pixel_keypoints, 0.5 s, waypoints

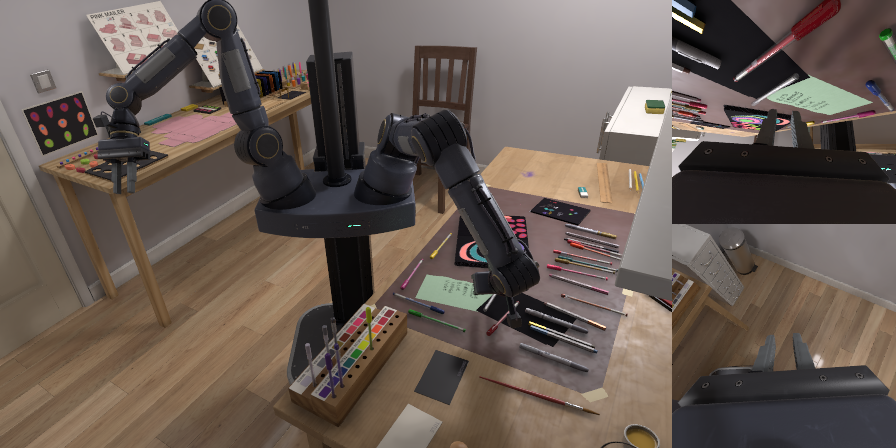R -517 -87 1164, 5 99 -11, -99 6 9, 24. L 372 152 1155, 8 23 97, -100 7 7, 20. Base. Camera 820, -10 -85 -51

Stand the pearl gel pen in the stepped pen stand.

R289375500 L689562524650585505662575522 B500500500
